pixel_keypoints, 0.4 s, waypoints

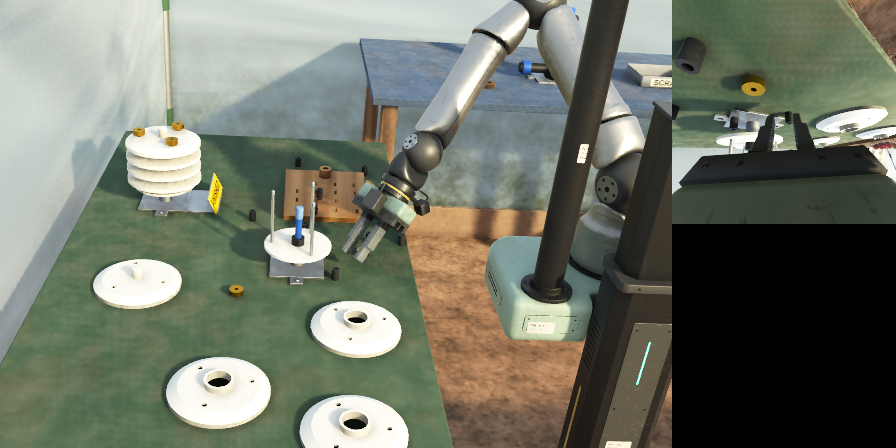R 35 50 1470, -56 83 -4, 63 40 -66, 25. Base. Camera 774, 6 -88 -47

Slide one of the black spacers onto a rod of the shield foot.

R560483494511548496524565494 B500500500
